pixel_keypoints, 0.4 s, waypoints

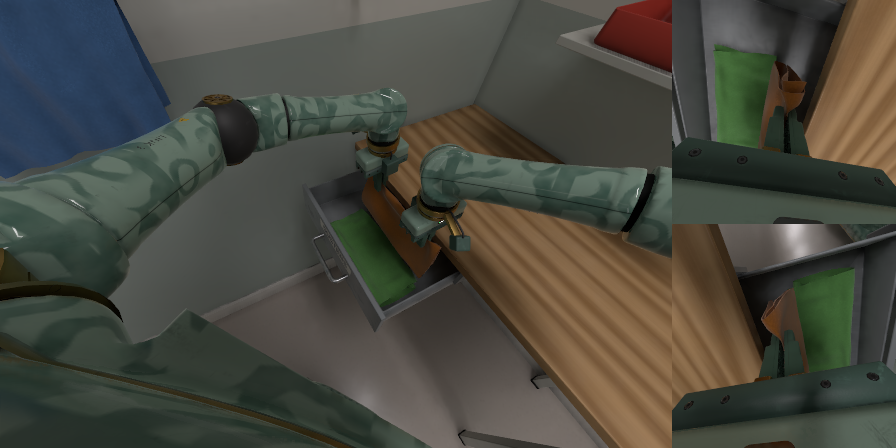R 192 35 561, 11 54 84, -89 44 -16, 4. L 113 -101 658, 10 54 83, 89 -42 17, 4. Base. Head 26 54. Camera 1303, 0 -58 -81

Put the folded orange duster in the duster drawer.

R571519602565555584555564578 L527430587529475574519481568 B500500500
